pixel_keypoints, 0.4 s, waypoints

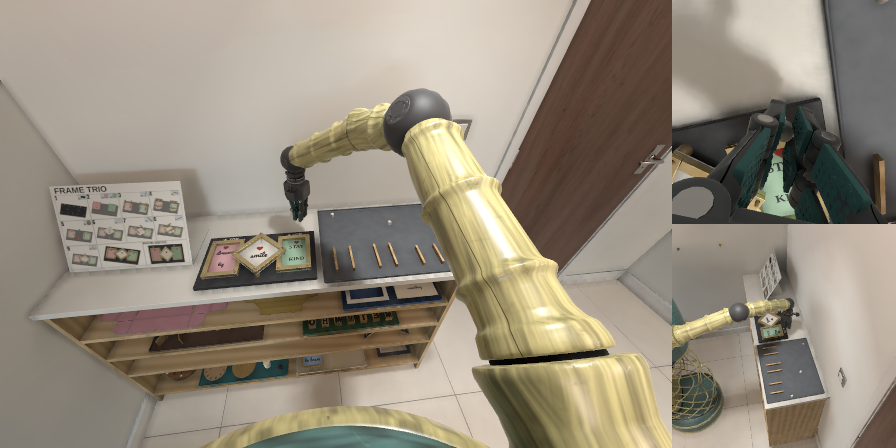R -140 -38 994, 0 76 65, 92 26 -30, 10. Base. Head -9 40. Camera 721, 0 -76 -65

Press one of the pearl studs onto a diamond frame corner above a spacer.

R424454465429492466433494469 B500500500 E500500
